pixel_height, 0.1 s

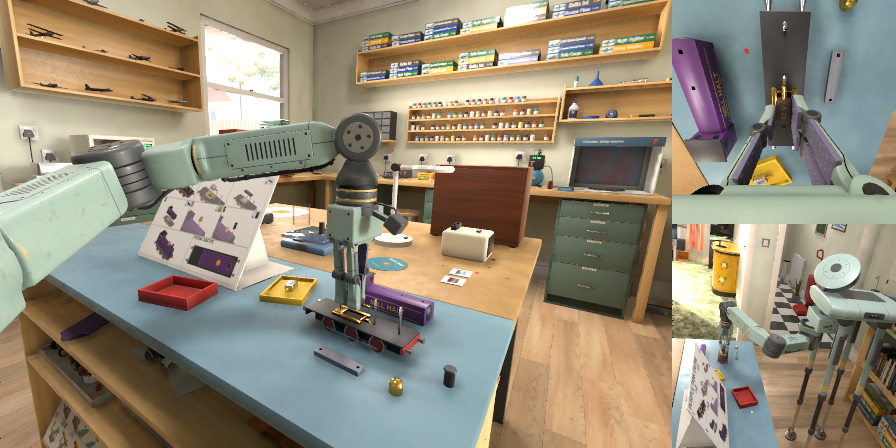R 34 220 515, 1 100 0, -63 1 -78, 19. Base. Camera 294, 0 20 98, 100 -2 0

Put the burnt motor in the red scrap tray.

R350277099500498501481
